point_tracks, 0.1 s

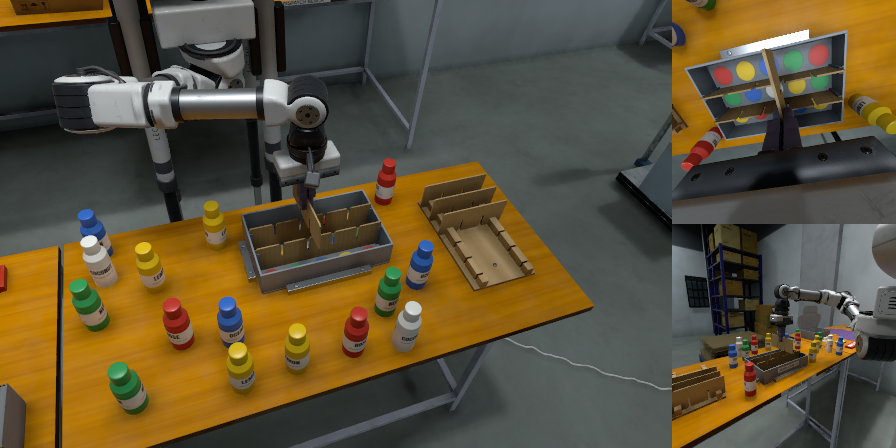R -58 -43 955, -6 68 73, -93 23 -29, 2. Base. Camera 824, 6 -68 -73
0: (305.9, 151.9, 0.867)
1: (310.5, 199.4, 0.958)
2: (299.6, 201.9, 0.952)
base: (0.000, 0.000, 0.000)

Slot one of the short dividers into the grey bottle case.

0: (304.1, 155.4, 0.873)
1: (307.8, 202.5, 0.963)
2: (297.9, 204.6, 0.958)
